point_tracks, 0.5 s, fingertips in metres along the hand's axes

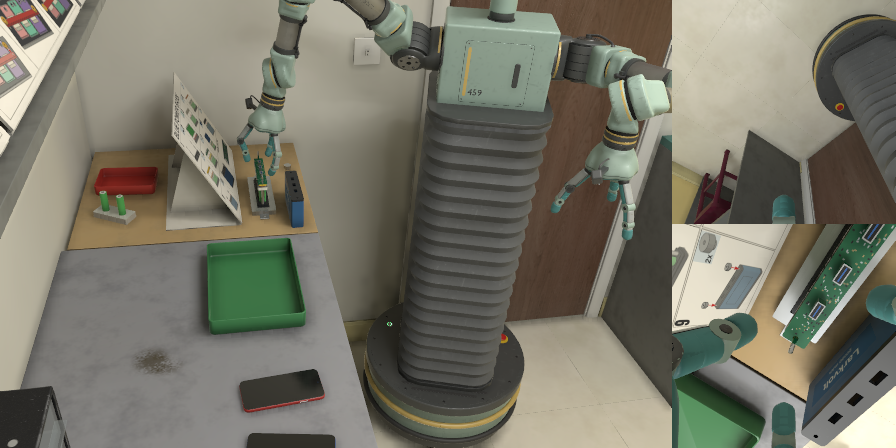R -202 -169 1688, -27 83 48, 95 15 28, 84, tips 0 -27 147, 53 31 147, -54 31 147. L 525 -25 1303, -3 84 55, -99 -11 11, 142, tips 0 82 147, 71 -41 147, -71 -41 147. Base. Camera 929, 3 -84 -54
0: (267.6, 115.6, 1.630)
1: (237.5, 154.2, 1.673)
2: (276.8, 161.2, 1.702)
3 thumb: (0.000, -0.027, 0.147)
4 index: (0.053, 0.031, 0.147)
5 middle: (-0.054, 0.031, 0.147)
10: (613.0, 156.8, 1.238)
11: (555.6, 206.0, 1.312)
12: (639.1, 214.7, 1.294)
13 thumb: (0.000, 0.082, 0.147)
14 index: (0.071, -0.041, 0.147)
15 middle: (-0.071, -0.041, 0.147)
base: (0.000, 0.000, 0.000)

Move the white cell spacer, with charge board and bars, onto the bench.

0: (252.0, 107.6, 1.649)
1: (222.2, 147.5, 1.682)
2: (261.1, 153.9, 1.718)
3 thumb: (0.000, -0.026, 0.147)
4 index: (0.052, 0.030, 0.147)
5 middle: (-0.053, 0.031, 0.146)
10: (613.2, 157.0, 1.237)
11: (555.8, 206.2, 1.312)
12: (639.2, 214.8, 1.294)
